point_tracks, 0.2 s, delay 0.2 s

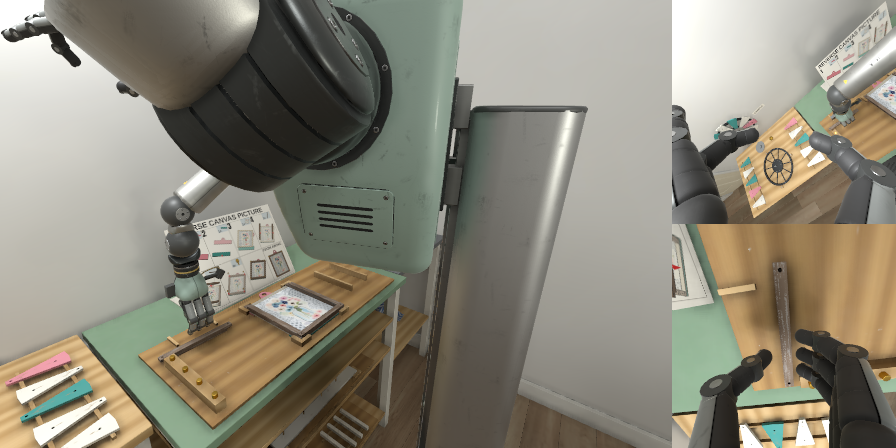R -382 264 864, -1 95 32, 76 22 -62, 27, tips 0 -23 145, 23 21 147, 0 21 146, -23 21 147. L -380 -236 511, -55 44 71, 82 44 37, 53, tips 0 36 132, 23 -103 129, 0 -34 134, -23 -102 129. Base. Camera 611, 2 -95 -32
0: (187.8, 281.2, 0.825)
1: (189.7, 317.2, 0.878)
2: (198.1, 324.2, 0.849)
3: (0.000, -0.023, 0.145)
4: (0.023, 0.021, 0.147)
5: (0.000, 0.021, 0.146)
6: (-0.023, 0.021, 0.147)
10: (100.4, 6.7, 0.426)
11: (122.2, 88.9, 0.525)
12: (72.3, 61.1, 0.498)
13: (0.000, 0.036, 0.132)
14: (0.023, -0.103, 0.129)
15: (0.000, -0.034, 0.134)
16: (-0.023, -0.102, 0.129)
base: (0.000, 0.000, 0.000)

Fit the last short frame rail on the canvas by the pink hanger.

0: (189.6, 294.0, 0.834)
1: (191.4, 328.8, 0.887)
2: (199.8, 336.2, 0.859)
4: (0.023, 0.022, 0.146)
10: (100.4, 6.7, 0.426)
11: (122.3, 89.0, 0.525)
12: (72.1, 61.1, 0.498)
14: (0.023, -0.102, 0.130)
15: (0.000, -0.035, 0.134)
